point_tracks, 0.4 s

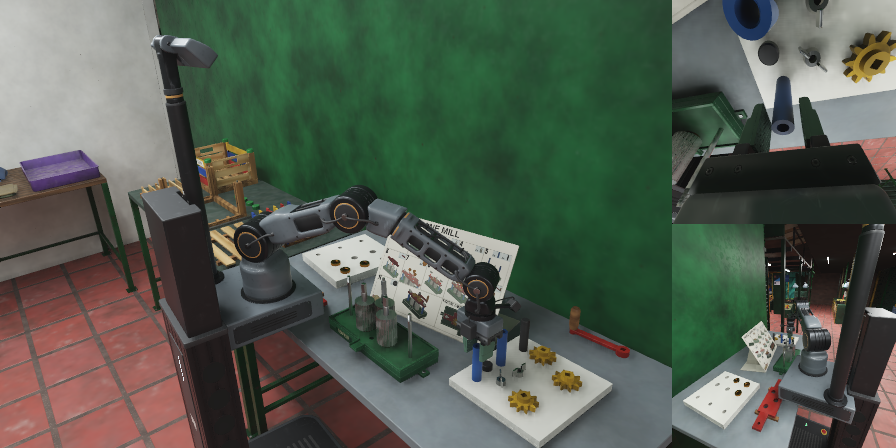R 342 302 1267, 7 91 40, 57 29 -77, 37. Base. Camera 918, -7 -91 -40
0: (479.2, 306.3, 1.219)
1: (468.2, 343.2, 1.289)
2: (486.6, 354.5, 1.245)
base: (0.000, 0.000, 0.000)

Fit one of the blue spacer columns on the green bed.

0: (479.2, 306.2, 1.219)
1: (472.1, 345.5, 1.279)
2: (482.4, 351.9, 1.255)
